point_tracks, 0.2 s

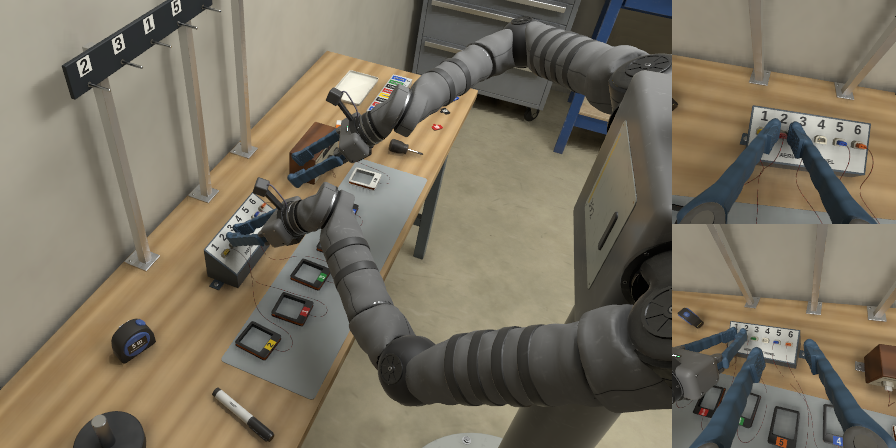R -76 -115 1221, -80 39 45, 6 -69 72, 55. L -200 22 1203, -76 19 63, 40 -62 67, 10. Camera 960, 5 -72 -70
0: (345.6, 140.9, 1.168)
1: (296.4, 179.0, 1.194)
2: (300.3, 156.2, 1.248)
10: (278.0, 222.5, 1.128)
11: (240.7, 229.1, 1.213)
12: (233.0, 238.6, 1.193)

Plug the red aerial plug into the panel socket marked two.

0: (345.5, 140.8, 1.167)
1: (296.3, 178.9, 1.194)
2: (300.2, 156.1, 1.248)
10: (277.6, 223.4, 1.129)
11: (239.1, 231.5, 1.211)
12: (234.1, 237.7, 1.198)
